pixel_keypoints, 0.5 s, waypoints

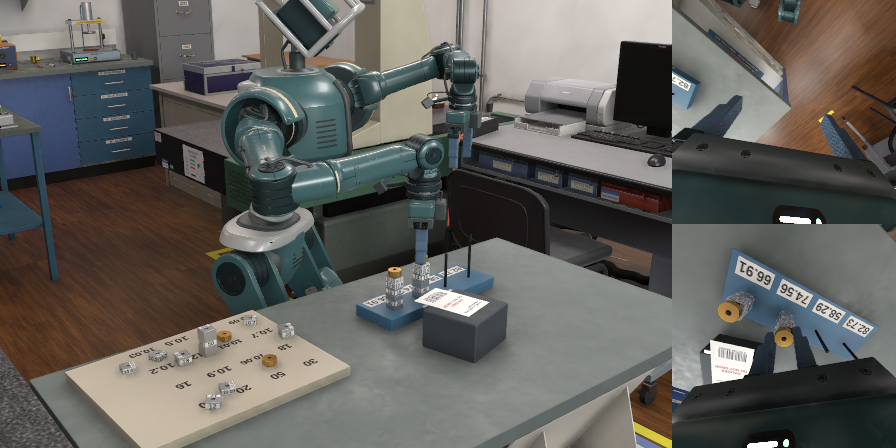R 169 60 1563, 1 95 32, 17 -32 93, 25. L 303 -162 1927, 1 95 32, 41 -30 86, 110. Base. Camera 678, -1 -95 -32

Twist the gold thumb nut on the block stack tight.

R585457500577546508590541492 L624327500 B500500500
